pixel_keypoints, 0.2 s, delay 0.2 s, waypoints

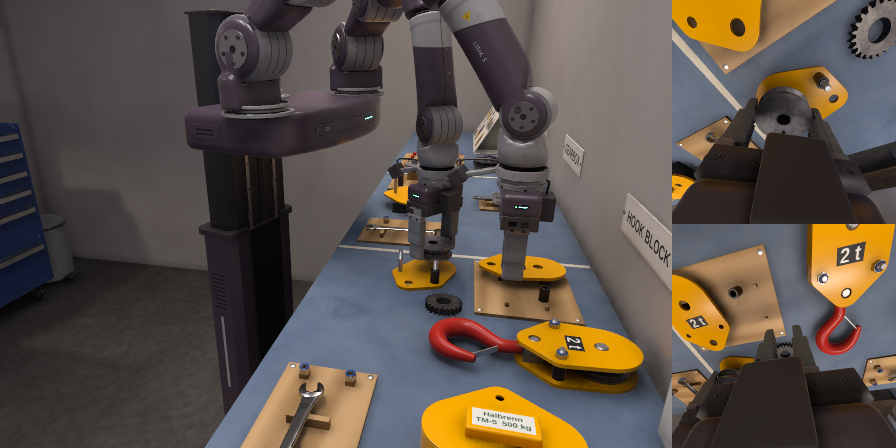R 261 63 727, 2 94 34, -28 33 -90, 25. L 180 42 914, 2 94 34, -81 21 -55, 72. Base. Camera 1301, -2 -94 -34

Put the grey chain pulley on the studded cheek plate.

R681447501672554500673573500 L597458511578558511610542506 B500500500
